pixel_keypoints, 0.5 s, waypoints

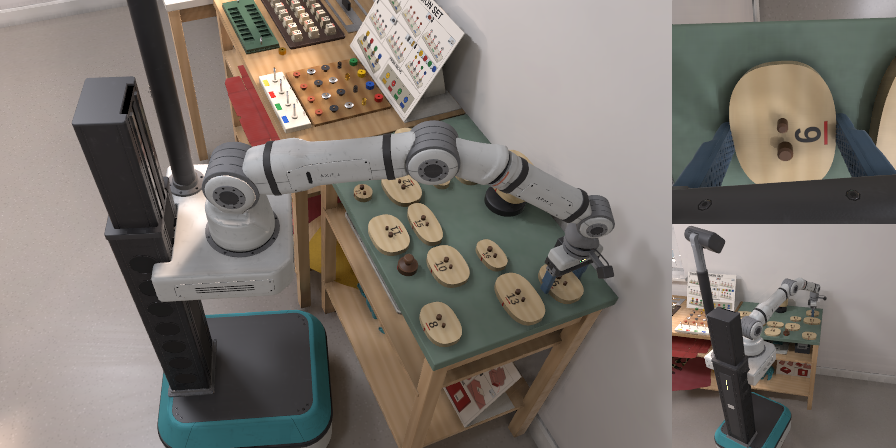R 520 131 1406, -1 66 75, -91 31 -28, 78. Base. Camera 1156, 1 -65 -76

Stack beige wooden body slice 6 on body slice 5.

R741512485739553485708572487 B500500500
